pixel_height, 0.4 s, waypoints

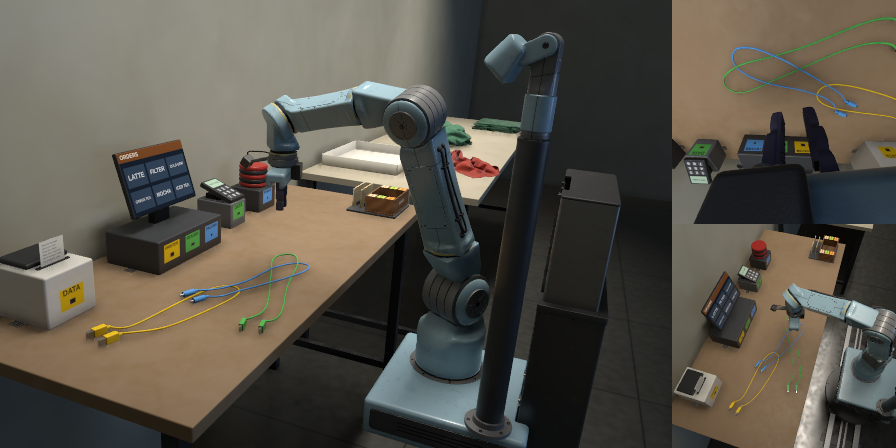R -102 385 1330, 1 100 2, -14 2 -99, 20. Base. Camera 583, 2 31 95, 100 -6 0

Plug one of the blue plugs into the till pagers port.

R274209183499444494500
